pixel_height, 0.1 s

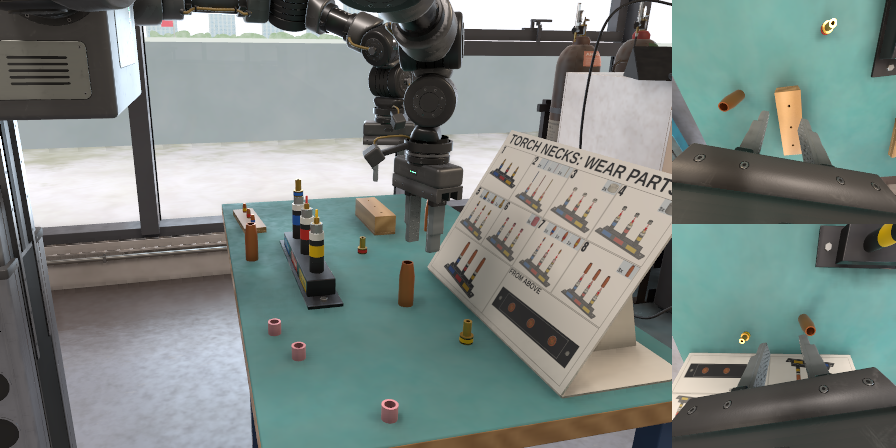R 135 282 796, 0 100 0, -47 0 88, 42. L 118 282 1214, 1 100 0, -99 1 10, 42. Base. Camera 414, 0 31 95, 100 -1 0

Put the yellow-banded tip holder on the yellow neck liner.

R447266103499505499500 L387175132 B500500500
